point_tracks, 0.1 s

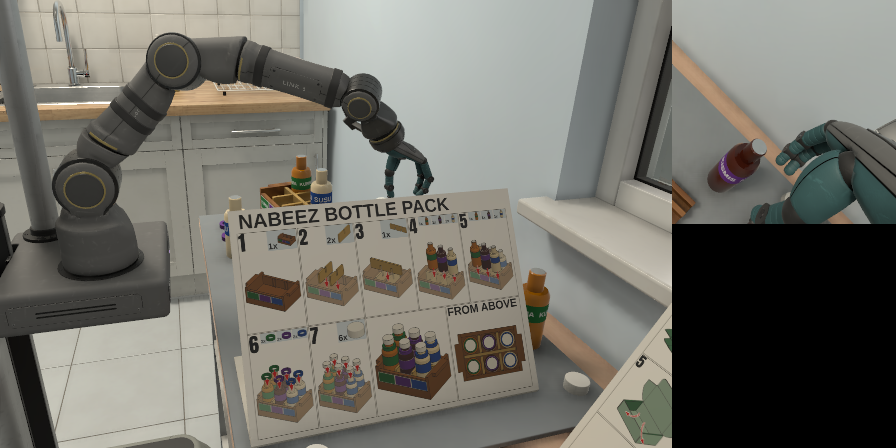R 132 -62 1045, -4 90 44, 95 -10 30, 42, tips 13 12 105, 18 67 105, 4 66 105. Base. Camera 540, 2 -92 -39
0: (410.3, 130.2, 0.991)
1: (388.8, 192.0, 1.035)
2: (418.2, 189.3, 1.054)
3: (0.013, 0.012, 0.105)
4: (0.018, 0.067, 0.105)
5: (0.004, 0.066, 0.105)
base: (0.000, 0.000, 0.000)

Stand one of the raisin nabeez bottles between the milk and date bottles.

0: (436.2, 145.8, 0.947)
1: (414.0, 210.9, 0.987)
2: (445.1, 208.0, 1.003)
4: (0.018, 0.068, 0.105)
